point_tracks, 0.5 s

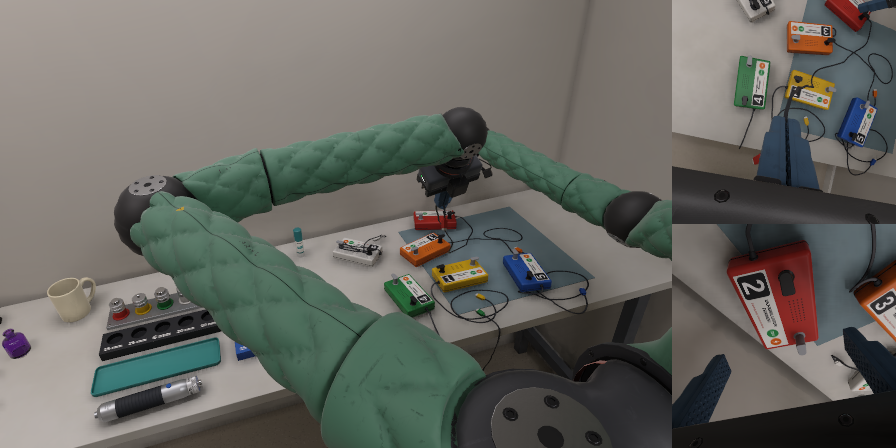R 330 -87 1462, -36 77 53, -8 54 -84, 102. L 220 -51 975, 4 49 87, 93 -33 14, 1. Camera 845, -8 -84 -54
0: (459.4, 163.0, 1.398)
1: (438.3, 185.8, 1.513)
2: (442.6, 205.0, 1.411)
10: (450.3, 164.0, 0.871)
11: (444.9, 197.1, 0.976)
12: (435.8, 200.3, 0.973)

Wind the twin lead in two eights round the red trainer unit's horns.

0: (459.7, 163.1, 1.398)
1: (438.5, 185.9, 1.513)
2: (442.8, 205.1, 1.411)
10: (453.4, 126.1, 0.889)
11: (447.5, 162.7, 0.994)
12: (438.9, 165.7, 0.991)
